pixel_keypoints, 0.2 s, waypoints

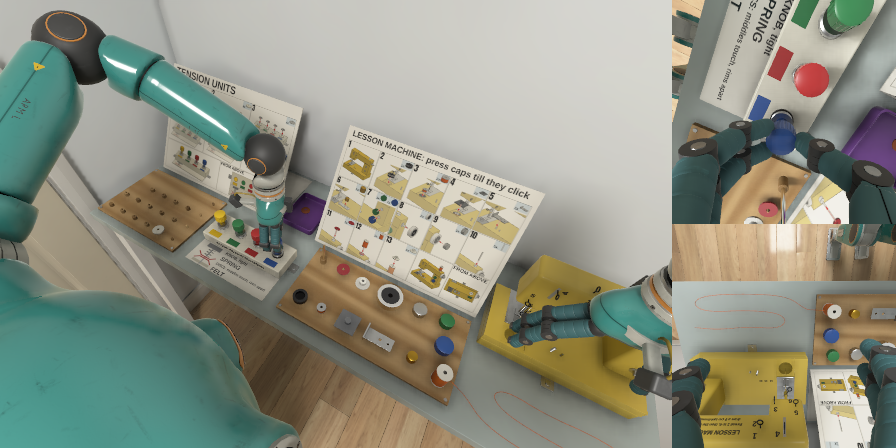R 315 174 417, -6 65 75, -90 -37 25, 126, tips 0 -75 146, 12 74 147, -12 74 147. L -136 34 729, -5 66 75, 10 -75 66, 16, tips 0 17 144, 12 -16 146, -12 -17 146. Base. Camera 656, 6 -65 -75

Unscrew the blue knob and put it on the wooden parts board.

R812638500 L434465498439516491441526506t500489496i500508497m500509497
